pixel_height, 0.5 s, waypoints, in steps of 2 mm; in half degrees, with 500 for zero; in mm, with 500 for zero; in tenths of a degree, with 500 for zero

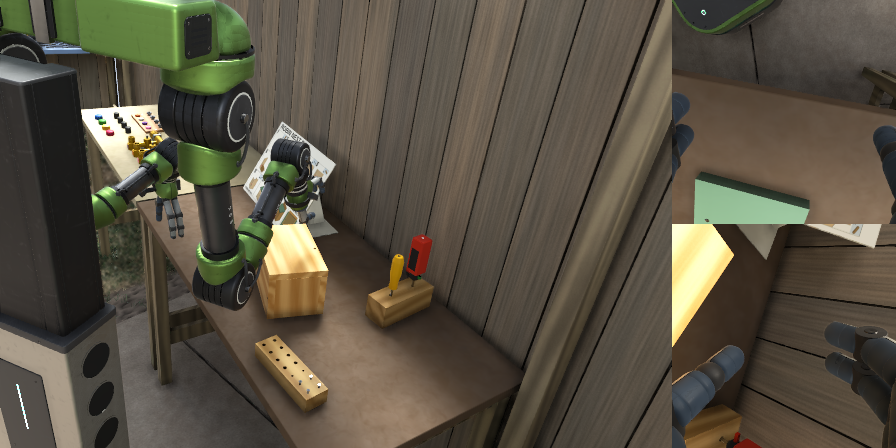R 13 661 1316, 35 55 76, 14 -83 53, 55, tips 0 -36 145, 12 35 146, -12 36 147. L -404 807 1370, 5 99 -12, -59 13 80, 125, tips 0 72 146, 12 -70 147, -12 -70 147. Base. Camera 1781, 5 48 88, 99 -11 0

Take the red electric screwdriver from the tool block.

R320198556507561541501t500500500i500500500m500500500 L167223487500500500499t500500500i500500500m500500501 B500500500
